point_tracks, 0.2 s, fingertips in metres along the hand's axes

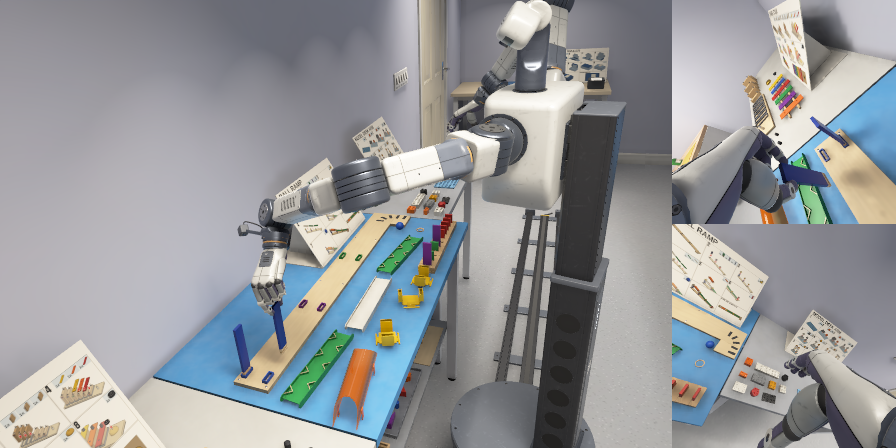R 486 -336 1838, 9 90 42, -81 -18 56, 96, tips 15 -12 123, 21 106 124, 4 106 125, -13 107 122, -28 104 102. L -148 198 1164, 26 90 34, 39 -42 82, 13, tips 15 -28 124, 15 -65 125, 7 -45 63, -10 -42 56, -22 -41 51. Base. Camera 842, -9 -90 -42
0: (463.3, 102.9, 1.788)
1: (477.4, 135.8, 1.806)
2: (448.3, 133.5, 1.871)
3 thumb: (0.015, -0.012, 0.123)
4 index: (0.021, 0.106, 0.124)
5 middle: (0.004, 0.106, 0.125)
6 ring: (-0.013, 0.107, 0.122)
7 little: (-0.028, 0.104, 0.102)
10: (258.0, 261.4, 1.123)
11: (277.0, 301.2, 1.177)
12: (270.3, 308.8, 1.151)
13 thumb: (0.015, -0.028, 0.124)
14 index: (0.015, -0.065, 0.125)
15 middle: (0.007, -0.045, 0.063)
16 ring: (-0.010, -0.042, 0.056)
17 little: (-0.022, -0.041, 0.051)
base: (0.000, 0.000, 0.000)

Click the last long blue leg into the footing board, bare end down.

0: (463.2, 102.9, 1.788)
1: (477.4, 135.8, 1.806)
2: (448.3, 133.5, 1.871)
10: (245.1, 274.7, 1.095)
11: (263.3, 316.5, 1.144)
12: (258.9, 321.5, 1.128)
13 thumb: (0.016, -0.042, 0.120)
14 index: (0.017, -0.051, 0.121)
17 little: (-0.021, -0.041, 0.051)
